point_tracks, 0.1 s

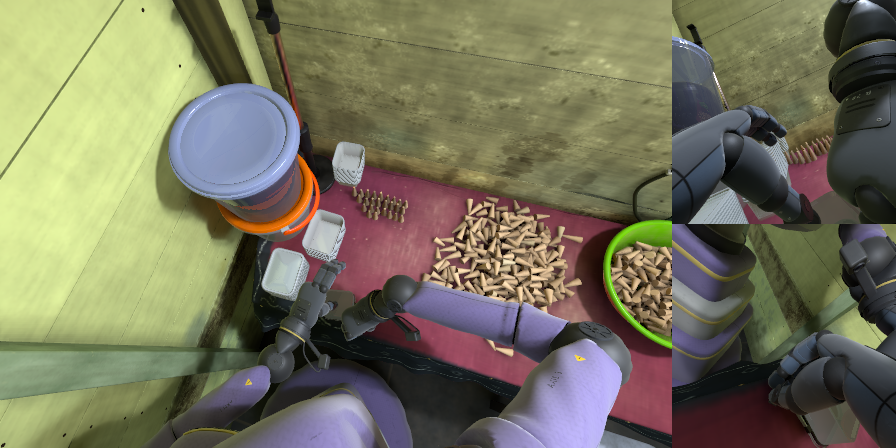R 56 241 805, 10 33 94, -92 38 -4, 0, tips 17 33 106, 26 46 107, 7 46 107. L -2 137 771, 53 -26 81, -8 93 35, 83, tips 17 10 104, 26 -92 107, 7 -92 107. Camera 856, -7 -35 -94
0: (356.8, 323.5, 0.693)
1: (362.8, 324.6, 0.806)
2: (354.9, 328.0, 0.805)
3: (0.017, 0.033, 0.106)
4: (0.026, 0.046, 0.107)
5: (0.007, 0.046, 0.107)
10: (301.8, 309.3, 0.674)
11: (332.4, 304.1, 0.789)
12: (336.1, 264.0, 0.753)
13: (0.017, 0.010, 0.104)
14: (0.026, -0.092, 0.107)
15: (0.007, -0.092, 0.107)

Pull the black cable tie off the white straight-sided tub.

0: (357.0, 323.6, 0.695)
1: (362.9, 324.7, 0.808)
2: (355.0, 328.0, 0.807)
3: (0.017, 0.040, 0.105)
4: (0.026, 0.044, 0.106)
5: (0.007, 0.045, 0.106)
10: (301.6, 309.3, 0.675)
11: (332.2, 304.0, 0.790)
12: (335.9, 264.0, 0.754)
13: (0.017, 0.011, 0.104)
